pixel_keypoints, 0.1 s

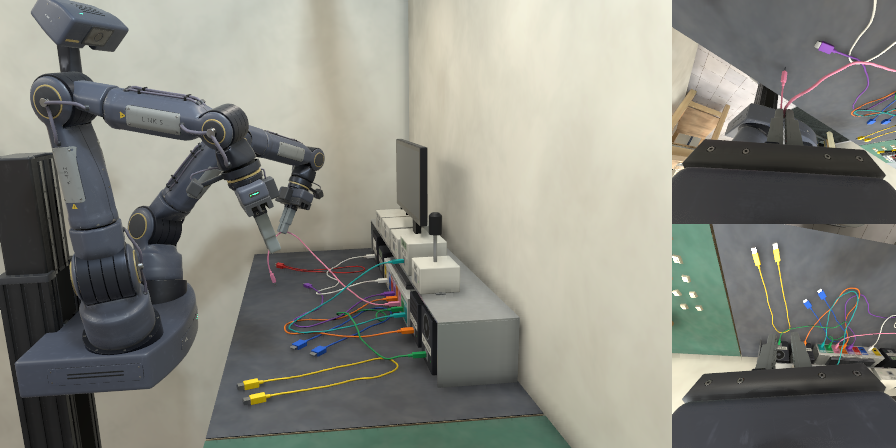R -116 35 1009, 33 90 29, -28 -20 94, 20. L -153 14 1605, -34 93 -14, 67 14 -73, 2. Base. Camera 521, -4 -98 -22

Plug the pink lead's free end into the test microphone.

R410437500 L468456513455513515452512511 B500500500
